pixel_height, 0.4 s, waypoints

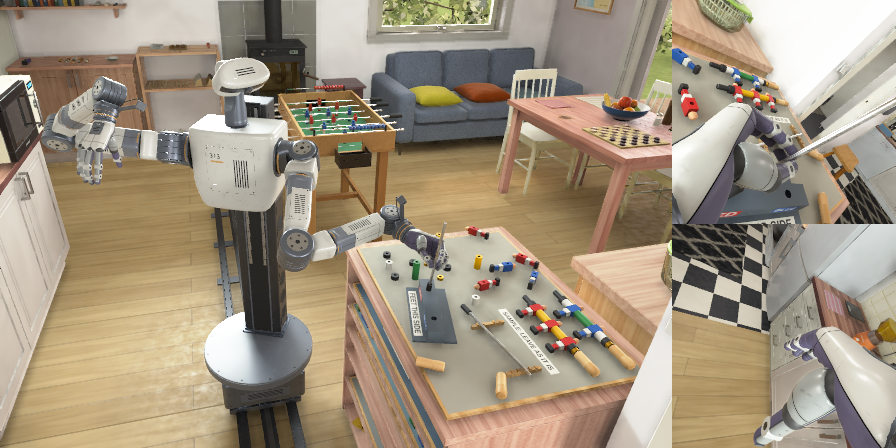R -630 576 1295, 0 100 0, -18 0 -98, 96, tips 15 -12 123, 21 106 124, 4 106 125, -13 107 122, -28 104 102. L 287 773 1149, 1 23 -97, -100 -2 -2, 3, tips 15 -37 124, 23 -55 125, 6 -55 125, -10 -43 56, -22 -42 51. Base. Camera 932, 1 49 87, 100 -2 0

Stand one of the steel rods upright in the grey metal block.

R107171355 L432260154478500500497t502488496i499506498m500506497r500500500l500500500 B500500500
